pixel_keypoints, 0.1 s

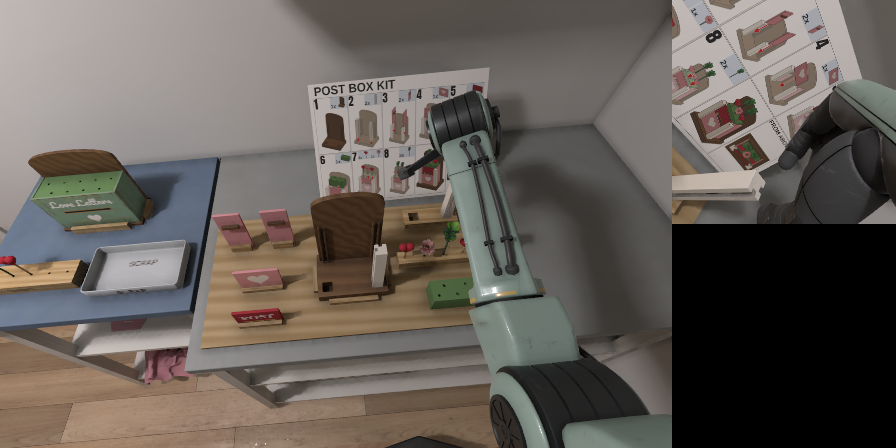R 257 -124 686, 52 44 73, -8 -83 56, 22, tips 19 28 148, 20 85 150, 8 53 89, -13 49 80. Base. Camera 1506, -5 -57 -82

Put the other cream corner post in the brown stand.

R606353512628423506621397511t500500500i500500500m500500500r500500500 B500500500
